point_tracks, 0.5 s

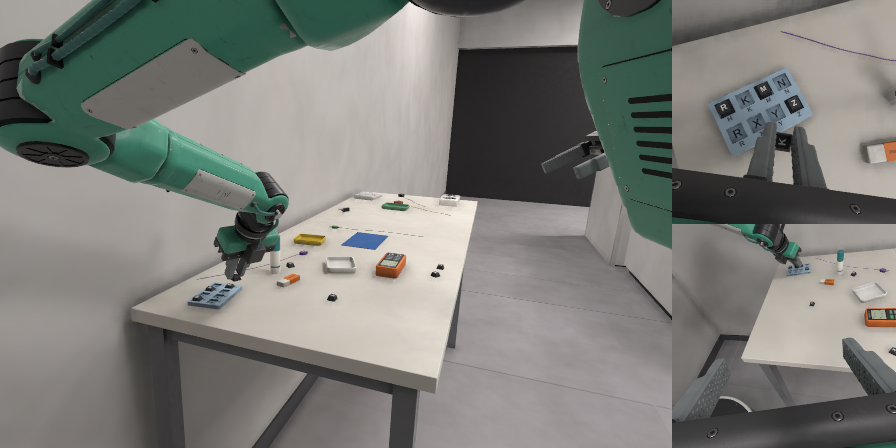R 399 -98 723, -89 44 14, 5 -19 98, 110. L -210 98 867, -39 70 60, 76 -13 64, 16. Base. Camera 373, 3 -97 -24
0: (632.3, 134.6, 0.707)
1: (584.1, 169.2, 0.659)
2: (547.5, 164.7, 0.787)
10: (249.3, 230.5, 0.794)
11: (241.9, 268.3, 0.878)
12: (226.3, 271.8, 0.855)
base: (0.000, 0.000, 0.000)

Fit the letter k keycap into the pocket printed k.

0: (632.3, 134.7, 0.707)
1: (584.2, 169.3, 0.659)
2: (547.6, 164.7, 0.787)
10: (221.4, 233.3, 0.767)
11: (228.1, 271.4, 0.857)
12: (212.0, 272.8, 0.846)
